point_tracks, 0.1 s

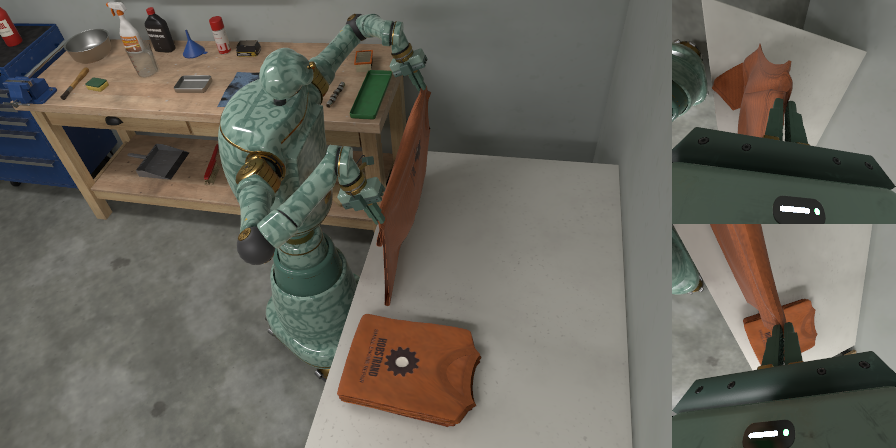R 114 -14 1541, 51 67 54, 82 -18 -55, 4. L 285 -461 1939, 51 67 54, 81 -17 -56, 5. Base. Camera 1486, -14 -69 -71
0: (355.5, 185.8, 1.476)
1: (373.8, 218.5, 1.547)
2: (381.5, 216.8, 1.534)
10: (404.1, 55.9, 1.875)
11: (423.4, 84.4, 1.932)
12: (416.7, 86.7, 1.946)
base: (0.000, 0.000, 0.000)

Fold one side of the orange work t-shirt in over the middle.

0: (368.9, 193.8, 1.485)
1: (385.6, 226.2, 1.557)
2: (392.4, 224.9, 1.546)
10: (414.2, 62.9, 1.882)
11: (431.5, 91.7, 1.944)
12: (426.0, 93.3, 1.955)
